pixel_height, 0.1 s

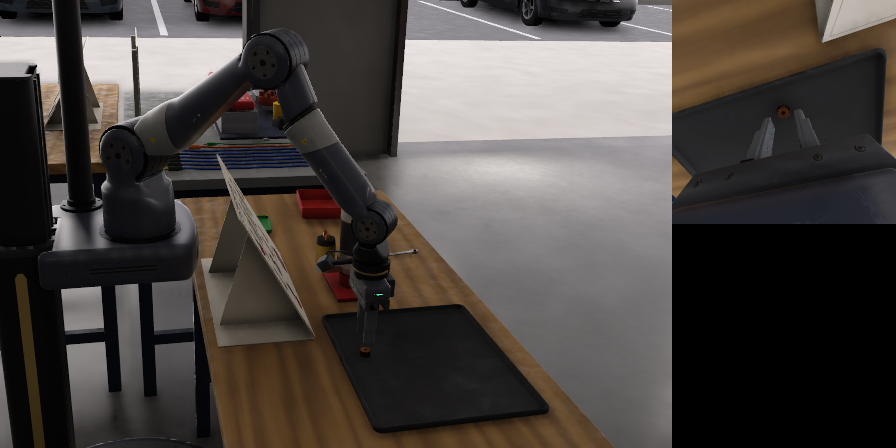R 88 727 1305, -1 100 1, -24 -1 97, 32. Base. Camera 783, 2 36 93, 100 -4 0

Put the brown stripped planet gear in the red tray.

R364340035500501499500 B500500500
